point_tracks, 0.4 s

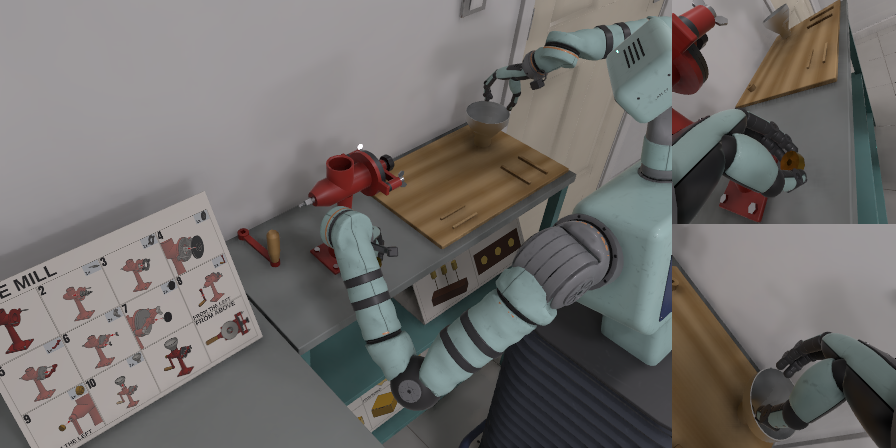R 392 -294 1500, -6 69 72, -75 -51 43, 44, tips 12 11 104, 20 68 105, 5 67 105. L 81 76 1277, 18 74 65, -19 67 -71, 17, tips 14 -24 104, 20 -52 105, 5 -54 105. Base. Camera 1779, 0 -75 -67
0: (511.7, 56.1, 1.414)
1: (510.0, 106.1, 1.487)
2: (487.1, 94.7, 1.514)
3: (0.012, 0.011, 0.104)
4: (0.020, 0.068, 0.105)
5: (0.005, 0.067, 0.105)
10: (365.7, 216.5, 1.199)
11: (373.2, 266.9, 1.264)
12: (375.8, 253.9, 1.290)
13: (0.014, -0.024, 0.104)
14: (0.020, -0.052, 0.105)
15: (0.005, -0.054, 0.105)
base: (0.000, 0.000, 0.000)

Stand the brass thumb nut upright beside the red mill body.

5: (0.005, 0.068, 0.105)
10: (380.0, 222.3, 1.209)
11: (376.4, 269.5, 1.281)
12: (379.5, 262.2, 1.297)
13: (0.016, -0.037, 0.101)
14: (0.019, -0.044, 0.103)
15: (0.005, -0.050, 0.104)
